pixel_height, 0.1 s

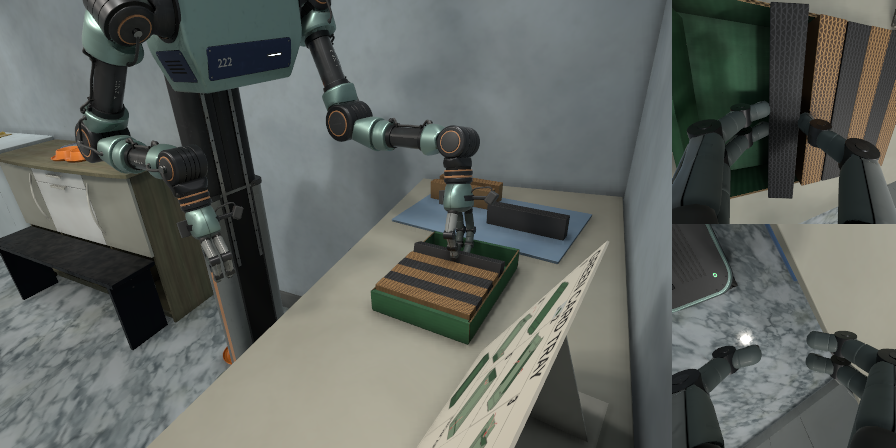R -273 441 723, 18 95 -24, 49 -30 -82, 40, tips 0 -29 130, 12 28 131, -12 28 131. L 225 475 814, -6 94 -33, -58 -30 -76, 26, tips 0 22 145, 12 -21 146, -12 -21 146. Base. Camera 547, -4 43 90, 100 9 0

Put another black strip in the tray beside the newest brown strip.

R221277106500500500499t500500500i500500500m500500500 L457252066500500500485t500498500i500501500m500502500 B500500500
